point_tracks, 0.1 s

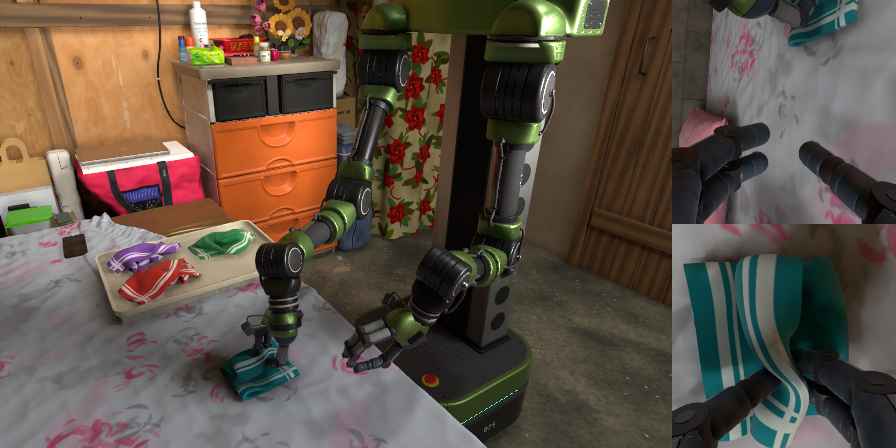R -149 290 1006, -33 77 54, -52 -63 58, 3, tips 0 -10 144, 12 10 147, -12 11 147. L 38 257 865, -83 56 2, 45 65 61, 21, tips 0 19 146, 12 -18 146, -12 -18 146. Base. Camera 1192, 0 -91 -41
0: (281.0, 319.7, 0.941)
1: (268.8, 360.3, 1.000)
2: (264.1, 351.7, 1.013)
3: (0.000, -0.010, 0.144)
4: (0.012, 0.010, 0.147)
5: (-0.012, 0.011, 0.147)
10: (408.6, 324.3, 0.863)
11: (360.0, 365.2, 0.877)
12: (350.7, 355.1, 0.852)
13: (0.000, 0.019, 0.146)
14: (0.012, -0.018, 0.146)
15: (-0.012, -0.018, 0.146)
base: (0.000, 0.000, 0.000)

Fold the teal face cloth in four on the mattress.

0: (282.0, 318.9, 0.940)
1: (270.6, 361.4, 0.995)
2: (266.4, 354.4, 1.007)
3: (0.000, -0.007, 0.140)
4: (0.012, 0.009, 0.143)
5: (-0.012, 0.009, 0.143)
10: (408.4, 324.1, 0.863)
11: (359.9, 365.1, 0.877)
12: (350.6, 354.9, 0.852)
13: (0.000, 0.020, 0.146)
14: (0.012, -0.019, 0.147)
15: (-0.012, -0.019, 0.146)
